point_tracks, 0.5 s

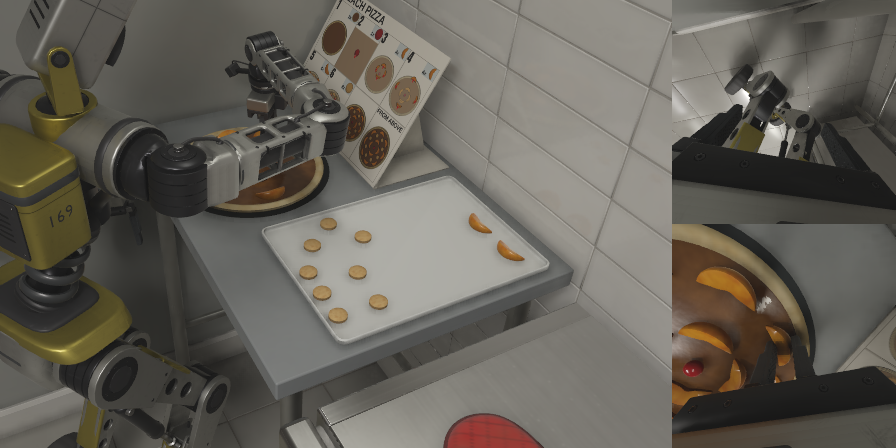R -148 -204 1603, -1 71 71, 29 -67 68, 22. L -495 41 1601, 13 87 47, 99 -14 0, 110. Base. Camera 1722, 4 -79 -62
0: (264.9, 85.0, 1.518)
1: (264.9, 136.3, 1.589)
2: (271.5, 125.2, 1.617)
10: (95.6, 192.9, 1.545)
11: (140.0, 237.2, 1.601)
12: (81.9, 245.5, 1.602)
base: (0.000, 0.000, 0.000)

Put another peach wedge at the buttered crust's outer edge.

0: (265.2, 84.1, 1.517)
1: (264.0, 137.5, 1.582)
2: (273.0, 122.5, 1.621)
10: (95.6, 192.9, 1.545)
11: (140.0, 237.3, 1.601)
12: (81.9, 245.6, 1.602)
